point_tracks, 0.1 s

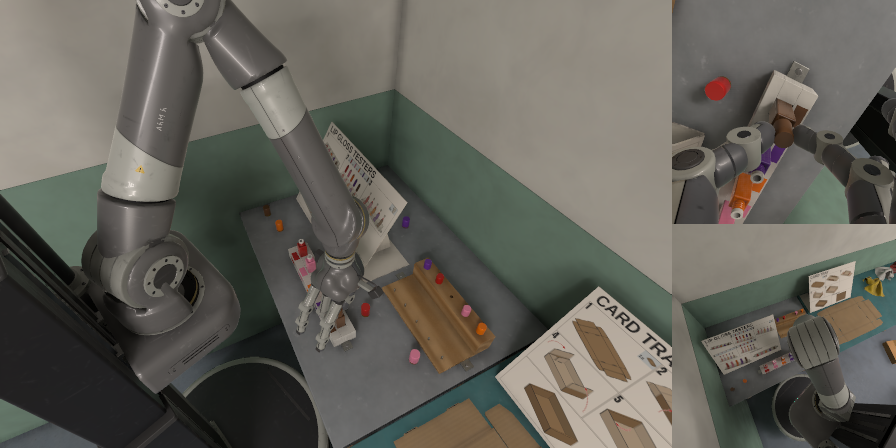R 7 196 824, -1 73 68, -66 51 -55, 13, tips 0 -20 175, 30 94 177, 0 17 178, -30 94 176. Base. Camera 831, -3 -70 -72
0: (338.5, 274.4, 0.742)
1: (342.4, 302.3, 0.833)
2: (333.1, 311.5, 0.815)
3: (0.000, -0.020, 0.175)
4: (0.030, 0.094, 0.177)
5: (0.000, 0.017, 0.178)
6: (-0.030, 0.094, 0.176)
base: (0.000, 0.000, 0.000)

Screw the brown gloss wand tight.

0: (339.3, 275.5, 0.742)
1: (341.5, 305.3, 0.829)
2: (334.5, 309.4, 0.820)
3: (0.000, -0.008, 0.172)
5: (0.000, -0.001, 0.171)
